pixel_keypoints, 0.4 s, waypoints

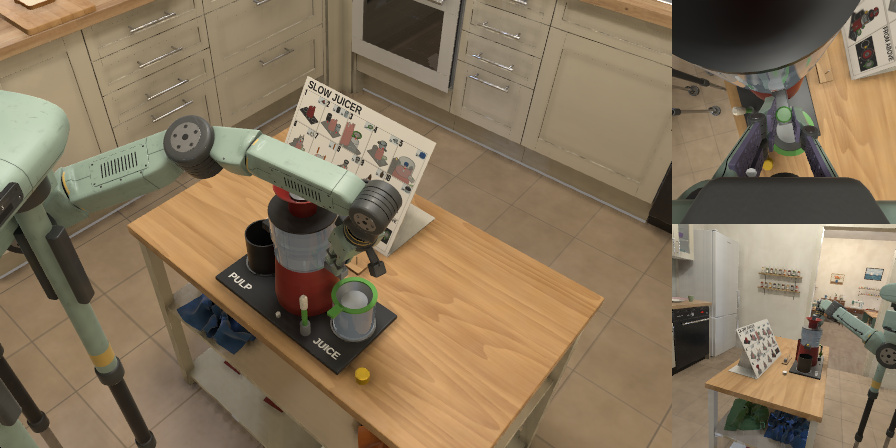R 10 71 1223, -22 40 89, 84 -38 38, 19. Base. Camera 1100, -1 -72 -70

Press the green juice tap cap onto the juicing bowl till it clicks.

R519515499493559497515543501
